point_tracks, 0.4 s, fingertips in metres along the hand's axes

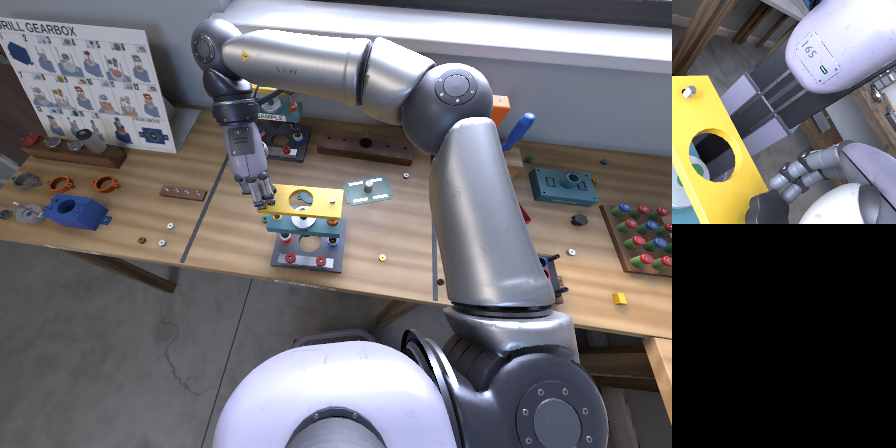R -123 -63 460, -1 45 89, 17 88 -44, 44, tips 13 11 105, 20 67 106, 5 67 105, -8 34 56. Base. Head -6 63. Camera 614, 0 -45 -89
0: (244.3, 135.9, 0.353)
1: (263.9, 172.5, 0.474)
2: (265.8, 202.3, 0.446)
3 thumb: (0.013, 0.011, 0.105)
4 index: (0.020, 0.067, 0.106)
5 middle: (0.005, 0.067, 0.105)
6 ring: (-0.008, 0.034, 0.056)
base: (0.000, 0.000, 0.000)
head: (-0.100, 1.098)

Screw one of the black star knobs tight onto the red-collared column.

0: (243.2, 135.5, 0.352)
1: (247.2, 182.6, 0.463)
2: (281.3, 191.1, 0.455)
5 middle: (0.005, 0.067, 0.106)
6 ring: (-0.008, 0.034, 0.055)
head: (-0.099, 1.096)
